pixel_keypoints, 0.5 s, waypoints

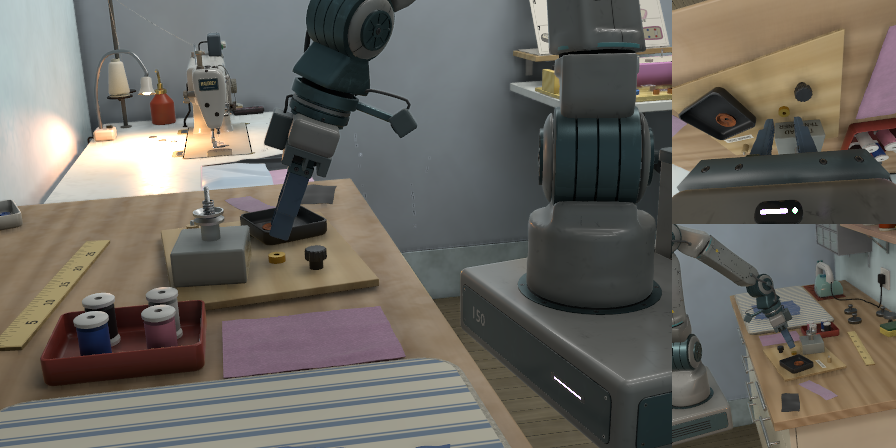R -58 -2 881, -32 91 27, 3 30 -95, 28. Camera 310, -5 -95 -30

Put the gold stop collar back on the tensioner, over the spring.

R473379508
